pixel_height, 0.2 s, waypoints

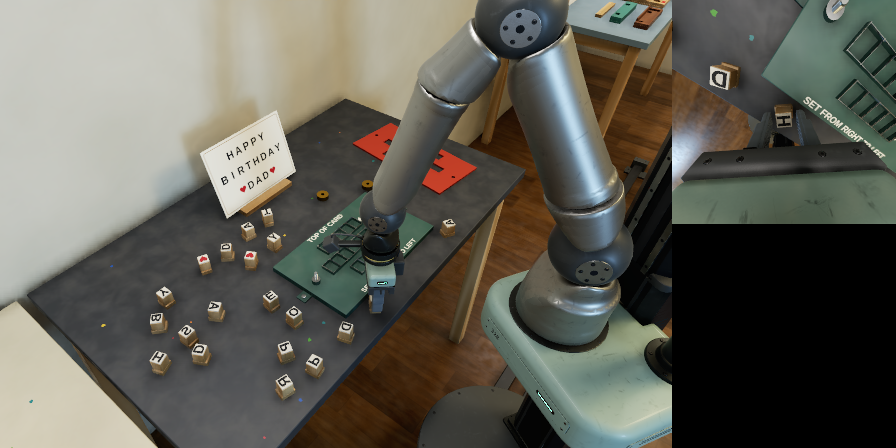R 78 766 624, 0 100 0, -4 0 100, 34. Base. Camera 786, 0 68 74, 100 0 0

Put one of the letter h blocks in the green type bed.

R375296020500500500466 B500500500
